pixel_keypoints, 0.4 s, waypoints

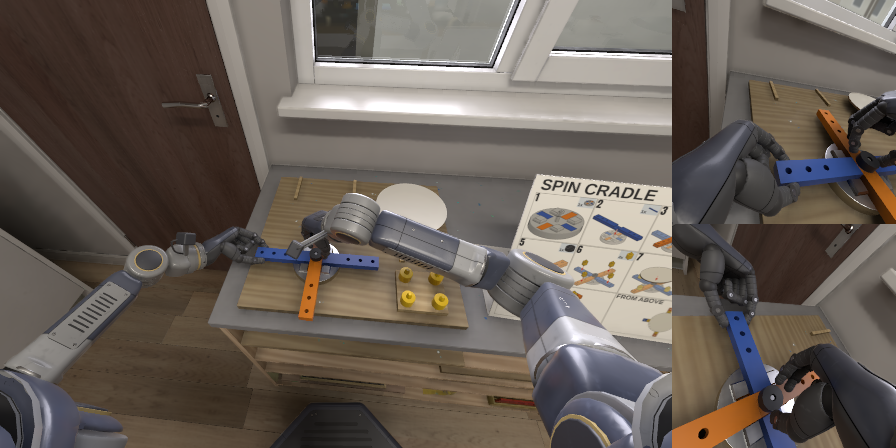R -44 60 643, 0 64 76, -55 -64 54, 29, tips 11 25 124, 24 69 125, 6 68 125, -10 40 63, -21 40 57. L -187 73 665, 80 41 44, -3 76 -65, 13, tips 16 -27 124, 16 -66 125, 6 -45 63, -10 -43 56, -22 -42 51. Base. Head 0 50. Camera 604, 0 -65 -76

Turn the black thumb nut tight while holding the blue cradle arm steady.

R477480481487545477474518490t505493500i500505500m500507500r500500503l501500502 L378515499425547506426538493t505480495i502519494m500500500r500500500l501501500 B500500500
